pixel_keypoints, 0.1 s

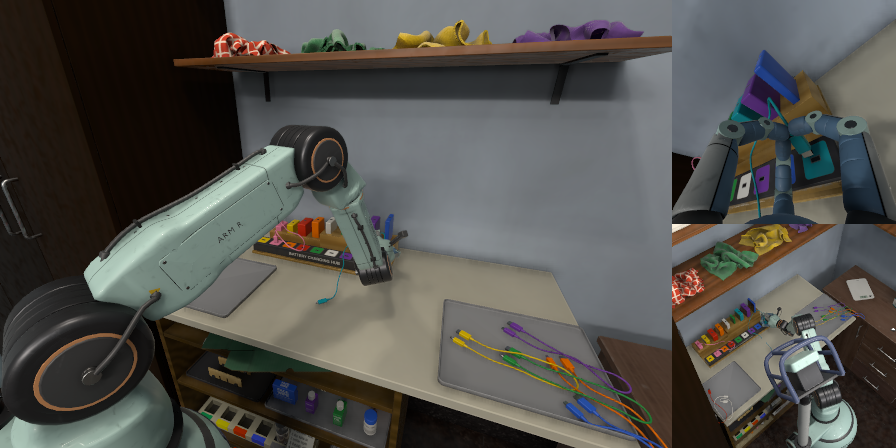R 144 65 976, 20 -17 96, 20 97 13, 3, tips 0 -2 132, 13 7 132, -11 5 131. Base. Camera 551, 0 -92 -40

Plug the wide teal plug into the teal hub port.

R541545500544526500544533499t500503498i494498497m503499498 B500500500
